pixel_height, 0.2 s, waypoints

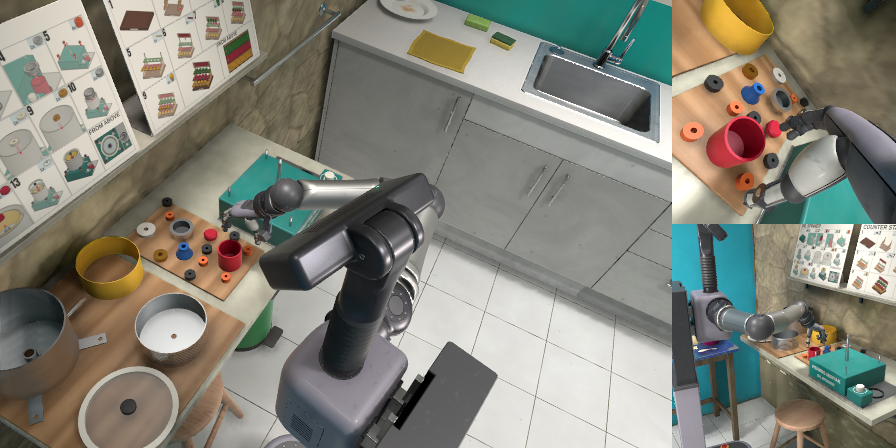R -80 915 768, 0 100 0, -90 0 43, 71, tips 12 -3 104, 20 81 105, 5 81 105, -9 34 55. Base. Camera 1020, 12 74 67, 99 -16 0

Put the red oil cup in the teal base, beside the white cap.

R229242087500501500499t500500500i500500500m500501500r500500499 B500500500
